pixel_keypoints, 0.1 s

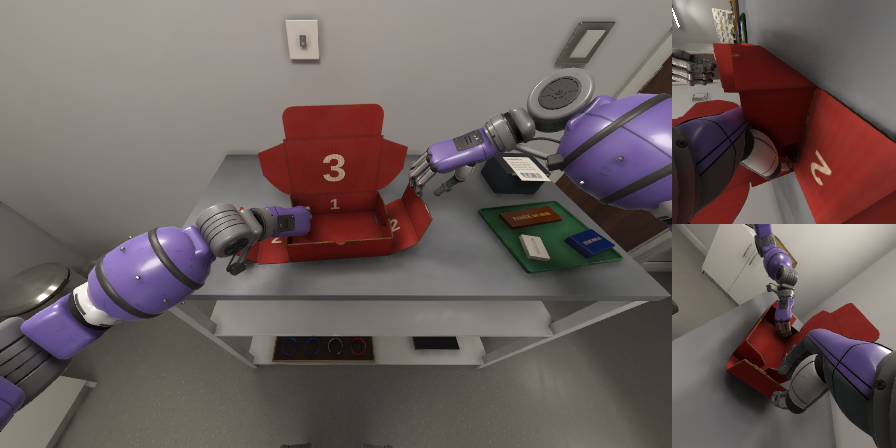R 199 -71 477, -10 50 86, -99 -5 -9, 27, tips 14 26 124, 21 67 125, 4 69 125, -13 70 122. L -105 -10 578, -13 -18 98, -99 1 -13, 0, tips 14 -40 124, 21 -52 125, 3 -51 124, -12 -50 120. Base. Head 0 48. Camera 442, 0 -67 -74

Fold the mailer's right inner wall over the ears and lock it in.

R645393550611457540591451524t500499500i500500500m500500500r501500500 L456517526455501520463501520t506467482i499520490m501507496r500500500 B500500500
